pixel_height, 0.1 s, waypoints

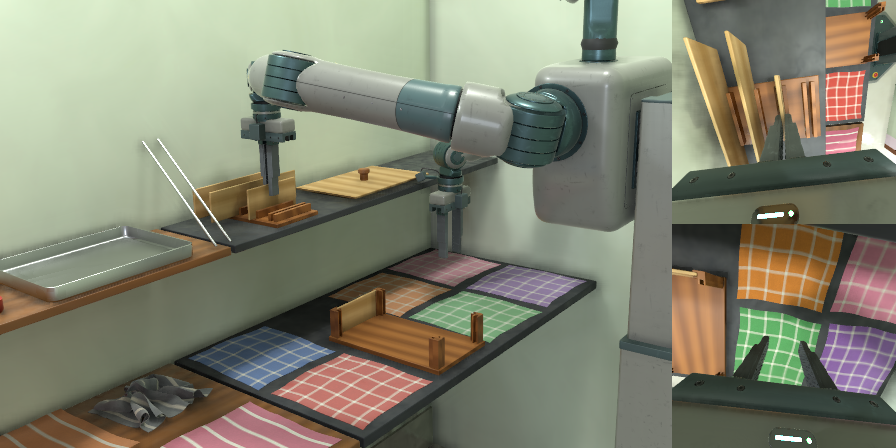R 280 659 2047, 0 100 0, 64 0 77, 55. L -165 421 1812, 0 100 0, 78 0 -62, 5. Base. Camera 816, -1 27 96, 100 4 0

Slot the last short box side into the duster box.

R449249158500501500500 L271187399501500499495 B500500500
